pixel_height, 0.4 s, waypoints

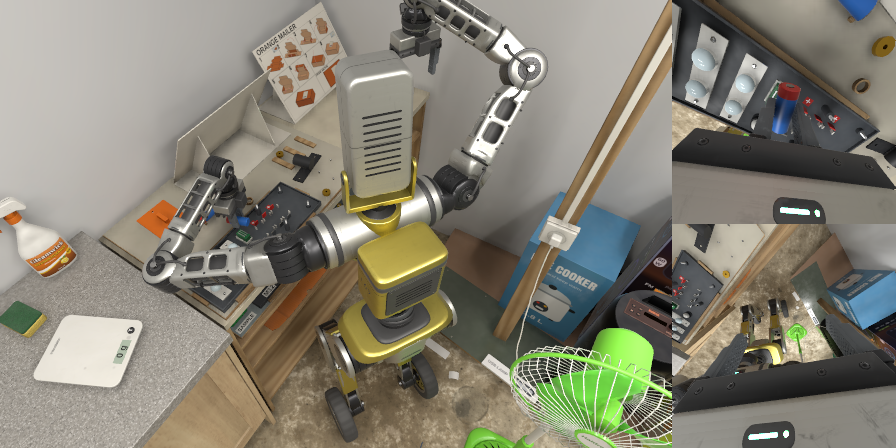R 156 650 987, 0 100 0, 90 0 43, 110. L -344 988 812, 0 100 0, 24 0 97, 25. Base. Camera 1088, -4 78 62, 100 6 0

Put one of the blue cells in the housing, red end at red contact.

R411074438 L261218076500540499475
